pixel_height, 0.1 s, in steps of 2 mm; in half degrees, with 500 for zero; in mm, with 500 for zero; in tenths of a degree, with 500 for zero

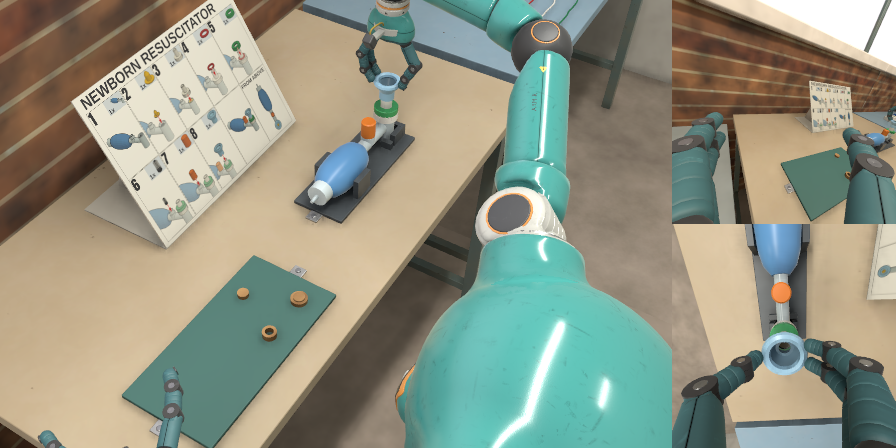R 107 944 1328, 0 100 0, -85 0 53, 44, tips 0 -32 145, 12 30 146, -12 30 147. L -247 846 533, -50 7 86, 85 -15 51, 126, tips 0 75 145, 12 -74 147, -12 -74 147. Base. Camera 1919, 1 71 70, 100 -1 0

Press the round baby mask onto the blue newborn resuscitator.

R387081482499500500485t500505499i500496500m500495499 L112412537
